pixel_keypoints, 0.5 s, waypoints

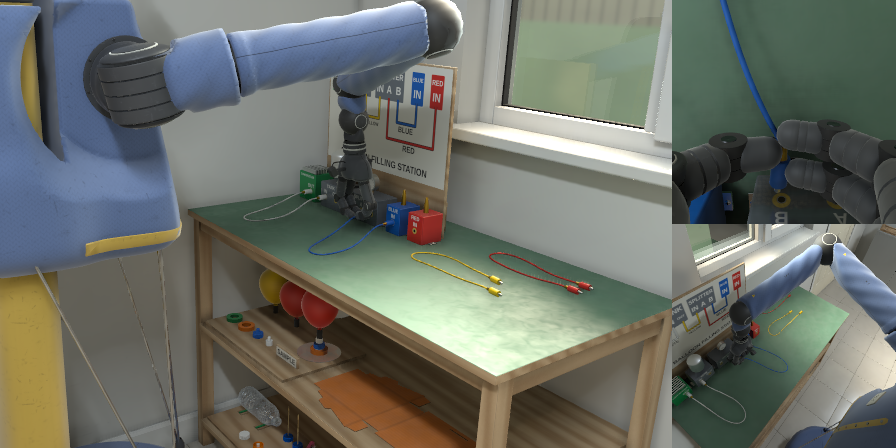R 55 -17 1937, 4 94 33, -56 -25 79, 0, tips 0 -13 160, 15 4 159, -15 12 161. Base. Camera 571, 4 -96 -29

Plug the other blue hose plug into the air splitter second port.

R520425500524490501518487501t500508495i500496498m500491496 B500500500
